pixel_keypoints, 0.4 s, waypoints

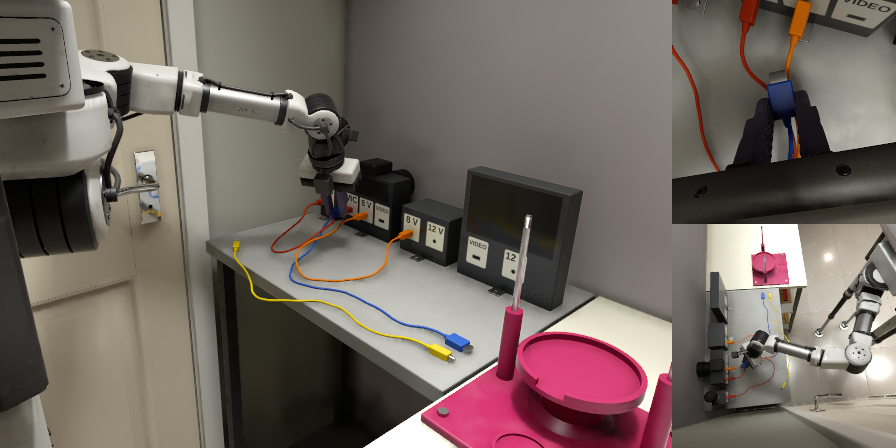R 1 -30 1109, 13 72 68, 93 15 -34, 20. Base. Camera 443, 2 -94 -35

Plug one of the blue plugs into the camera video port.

R507413514519482504526485505 B500500500
